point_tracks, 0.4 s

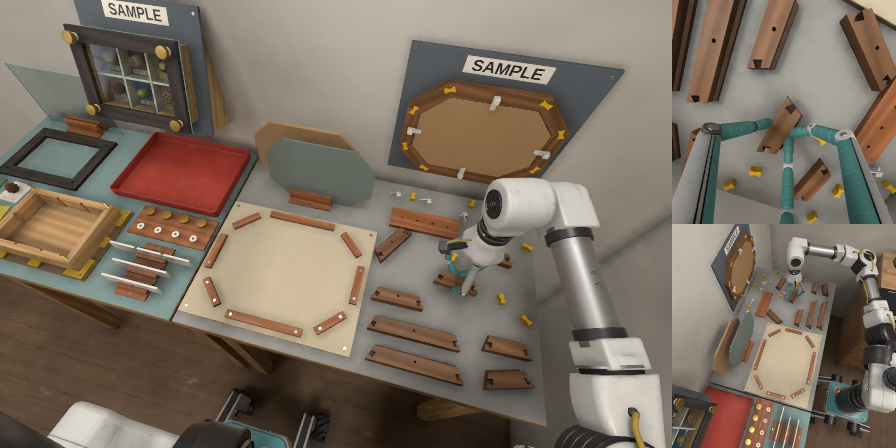R 279 126 754, -1 54 84, 36 -78 51, 21, tips 0 -26 199, 5 11 195, -6 11 195. Base. Camera 1583, 1 -55 -84
0: (475.0, 253.6, 0.654)
1: (454.5, 285.6, 0.744)
2: (457.5, 270.2, 0.765)
3: (0.000, -0.026, 0.199)
4: (0.005, 0.011, 0.195)
5: (-0.006, 0.011, 0.195)
base: (0.000, 0.000, 0.000)

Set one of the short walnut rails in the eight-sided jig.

0: (418.6, 257.4, 0.613)
1: (407.3, 288.5, 0.706)
2: (406.0, 277.2, 0.720)
3: (0.000, 0.000, 0.190)
4: (-0.007, -0.005, 0.188)
5: (0.007, -0.005, 0.188)
